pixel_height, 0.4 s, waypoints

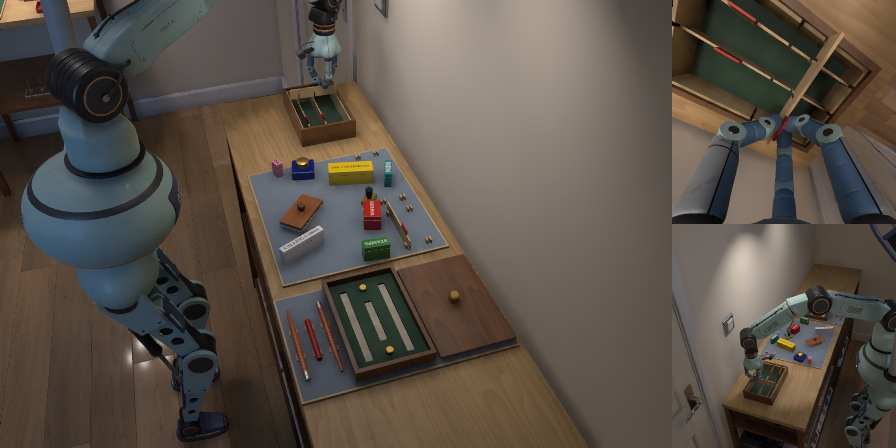R -62 859 1543, -5 100 -2, -29 1 96, 1, tips 0 -10 146, 6 4 146, -6 4 146. Base. Camera 952, -2 67 74, 100 3 0

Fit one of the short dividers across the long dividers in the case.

R323082090500501498499t500509496i489493493m511493493
